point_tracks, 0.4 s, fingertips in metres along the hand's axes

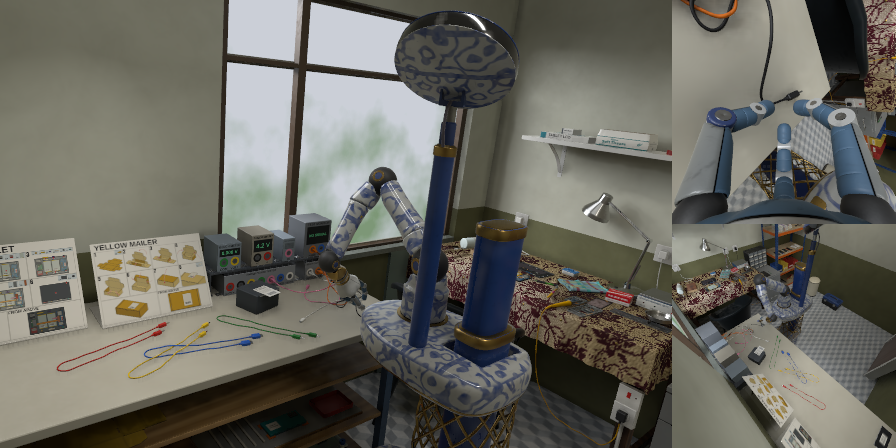R 88 285 1831, 44 63 64, 88 -16 -45, 26, tips 0 -21 146, 18 11 147, -19 11 147. Base. Camera 818, 9 -96 -26
0: (345.0, 282.6, 1.755)
1: (353.4, 301.5, 1.842)
2: (364.8, 300.3, 1.821)
3 thumb: (0.000, -0.021, 0.146)
4 index: (0.018, 0.011, 0.147)
5 middle: (-0.019, 0.011, 0.147)
base: (0.000, 0.000, 0.000)

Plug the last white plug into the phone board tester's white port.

0: (344.9, 281.9, 1.755)
1: (353.0, 301.0, 1.841)
2: (364.5, 299.7, 1.821)
3 thumb: (0.000, -0.022, 0.146)
5 middle: (-0.018, 0.011, 0.147)
